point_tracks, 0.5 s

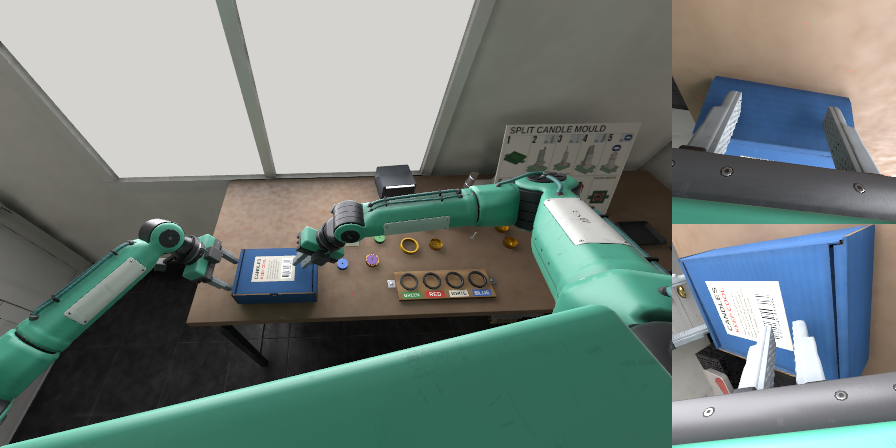R -94 102 697, -59 51 62, 80 35 48, 16. L -291 138 728, 45 54 71, -3 -79 61, 72. Base. Head -12 52. Camera 708, 0 -61 -79
0: (325.4, 240.0, 0.623)
1: (293.7, 259.2, 0.689)
2: (305.5, 263.0, 0.706)
10: (194.3, 253.0, 0.642)
11: (233.8, 258.2, 0.756)
12: (226.6, 288.1, 0.700)
base: (0.000, 0.000, 0.000)
head: (-0.211, 0.907)

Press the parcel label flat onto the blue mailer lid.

0: (324.9, 238.8, 0.619)
1: (295.8, 259.4, 0.690)
2: (308.0, 262.8, 0.705)
10: (194.1, 253.0, 0.643)
11: (233.6, 258.2, 0.756)
12: (226.4, 288.1, 0.700)
head: (-0.210, 0.907)
